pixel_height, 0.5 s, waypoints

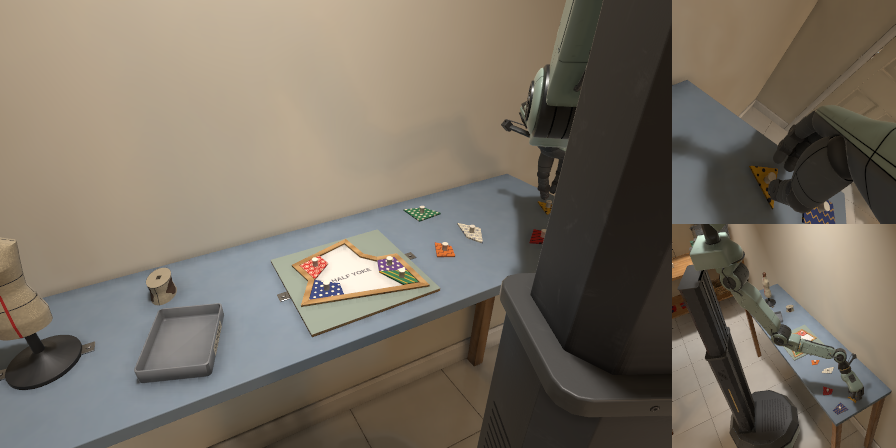R 538 499 968, 0 100 0, 91 0 42, 22, tips 19 36 149, 31 77 150, 8 77 150, -13 48 79. Base. Camera 552, -2 51 86, 100 5 0

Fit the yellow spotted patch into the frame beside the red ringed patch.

R548198030500500500498t500502500i499500500m500499500r500500500 B500500500
